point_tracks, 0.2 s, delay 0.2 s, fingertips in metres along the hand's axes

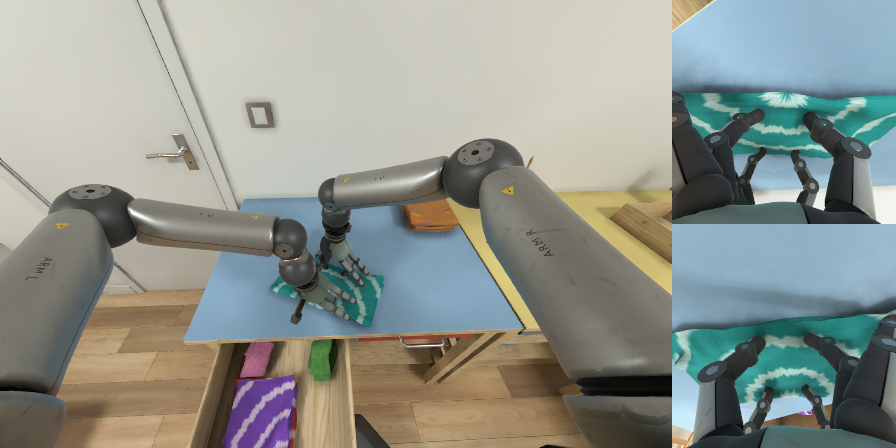R -5 147 732, -3 76 66, 91 29 -30, 44, tips 0 -31 145, 23 102 130, 0 31 146, -23 103 129. L -52 213 661, 12 53 84, -91 -28 31, 44, tips 0 32 145, 23 -103 129, 0 -31 147, -23 -103 129. Base. Camera 1409, 0 -73 -69
0: (334.3, 242.2, 0.653)
1: (324.6, 264.5, 0.742)
2: (342.4, 271.3, 0.723)
3 thumb: (0.000, -0.031, 0.145)
4 index: (0.023, 0.102, 0.130)
5 middle: (0.000, 0.031, 0.146)
6 ring: (-0.023, 0.103, 0.129)
10: (308.5, 282.8, 0.560)
11: (307.9, 291.1, 0.671)
12: (327.2, 299.4, 0.651)
13 thumb: (0.000, 0.032, 0.145)
14 index: (0.023, -0.103, 0.129)
15 middle: (0.000, -0.031, 0.147)
16 ring: (-0.023, -0.103, 0.129)
base: (0.000, 0.000, 0.000)

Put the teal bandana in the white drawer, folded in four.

0: (334.2, 242.9, 0.655)
1: (324.8, 265.1, 0.743)
2: (342.2, 271.8, 0.725)
4 index: (0.023, 0.103, 0.129)
5 middle: (0.000, 0.030, 0.147)
6 ring: (-0.023, 0.102, 0.129)
10: (308.5, 282.7, 0.560)
11: (308.2, 291.1, 0.671)
12: (326.9, 299.1, 0.651)
13 thumb: (0.000, 0.031, 0.146)
14 index: (0.023, -0.102, 0.129)
15 middle: (0.000, -0.029, 0.147)
